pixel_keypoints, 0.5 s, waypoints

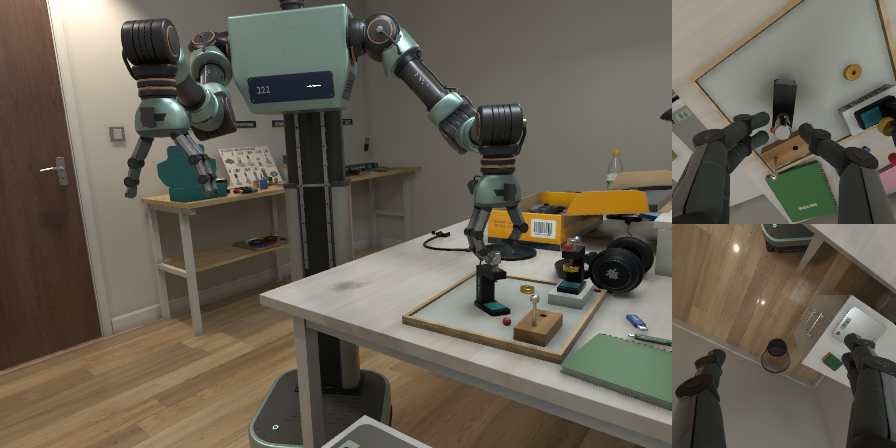R -282 -61 771, 6 98 19, 98 -2 -19, 126, tips 0 -75 146, 12 74 147, -12 74 147. L 301 52 849, 6 98 19, 96 -11 25, 32, tips 0 25 145, 12 -24 147, -12 -25 146. Base. Camera 1108, -6 -98 -19

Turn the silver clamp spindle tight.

R325338500 L658444501655534525659545476t500500500i500500500m500500500 B500500500
